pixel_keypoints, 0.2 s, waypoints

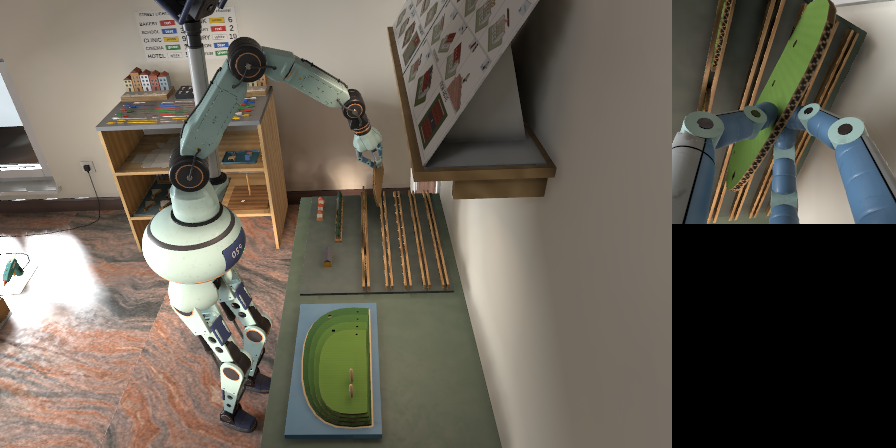R 139 -206 1765, 35 64 68, 93 -15 -34, 1, tips 0 -14 146, 5 3 146, -4 3 146. Base. Camera 1909, -6 -82 -57

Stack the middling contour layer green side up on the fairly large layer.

R528370473531409482546408473t500526483i469483471m531482470
